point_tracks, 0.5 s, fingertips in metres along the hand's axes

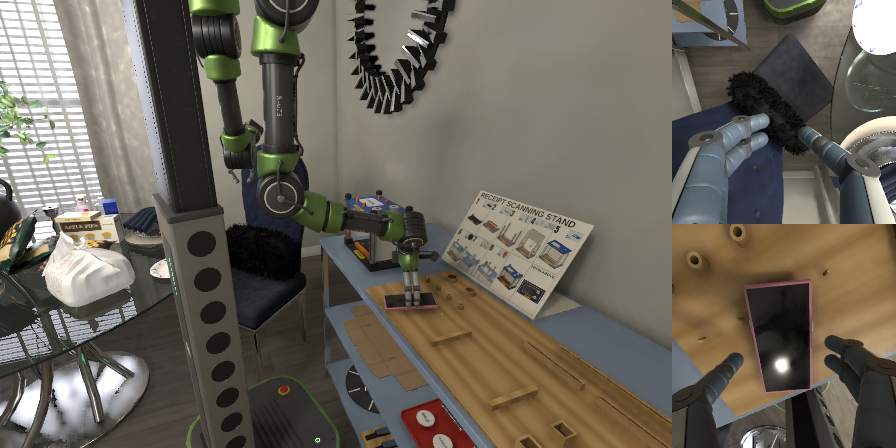R 218 201 976, 10 94 33, -4 34 -94, 89, tips 0 -54 146, 12 52 147, -12 52 147. L -438 -208 1546, 2 94 35, -97 9 -21, 32, tips 0 25 145, 12 -25 146, -12 -25 147. Base. Camera 582, -2 -94 -34
0: (407.2, 254.0, 0.936)
1: (405.4, 281.4, 1.027)
2: (411.6, 300.9, 0.924)
3 thumb: (0.000, -0.054, 0.146)
4 index: (0.012, 0.052, 0.147)
5 middle: (-0.012, 0.052, 0.147)
10: (239.0, 153.0, 1.505)
11: (236.1, 179.2, 1.541)
12: (247.6, 178.5, 1.552)
13 thumb: (0.000, 0.025, 0.145)
14 index: (0.012, -0.025, 0.146)
15 middle: (-0.012, -0.025, 0.147)
base: (0.000, 0.000, 0.000)

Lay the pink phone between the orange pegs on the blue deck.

0: (406.3, 260.8, 0.945)
1: (404.8, 287.5, 1.036)
2: (410.9, 307.5, 0.932)
10: (239.0, 153.1, 1.505)
11: (236.1, 179.2, 1.541)
12: (247.7, 178.5, 1.552)
